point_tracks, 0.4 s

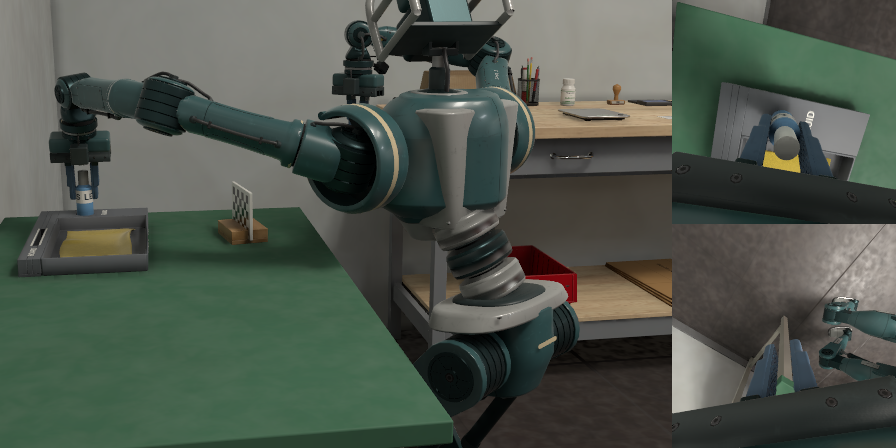R 49 -222 2172, -1 97 22, 88 12 -47, 16. L -494 -63 1859, -5 89 46, 98 -4 18, 31. Base. Camera 1285, 1 -97 -23
0: (357.3, 73.3, 2.145)
1: (349.3, 125.6, 2.180)
2: (363.4, 126.7, 2.163)
10: (78.5, 134.2, 1.804)
11: (96.4, 190.6, 1.864)
12: (69.8, 191.4, 1.855)
base: (0.000, 0.000, 0.000)

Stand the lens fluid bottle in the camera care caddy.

0: (357.3, 73.3, 2.145)
1: (349.3, 125.6, 2.180)
2: (363.5, 126.7, 2.163)
10: (79.0, 143.2, 1.807)
11: (88.7, 199.5, 1.864)
12: (78.2, 199.9, 1.861)
